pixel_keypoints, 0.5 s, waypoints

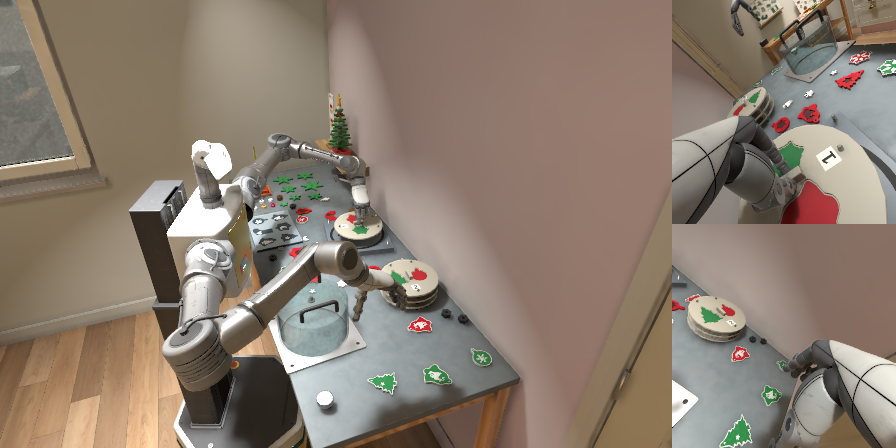R 104 216 1098, 3 85 52, 92 -24 33, 104, tips 9 -10 133, 25 112 135, 6 113 135, -11 113 131. L 97 -15 1816, 4 85 52, -21 -50 84, 0, tips 17 -40 133, 18 -61 135, 7 -48 68, -11 -46 60. Base. Camera 1845, -3 -85 -52

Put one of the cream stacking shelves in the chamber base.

R540568500t500500500i500500500m500500500r500500500 L519457511519490513520496508t504461479i509542473m500501500r500500500 B500500500
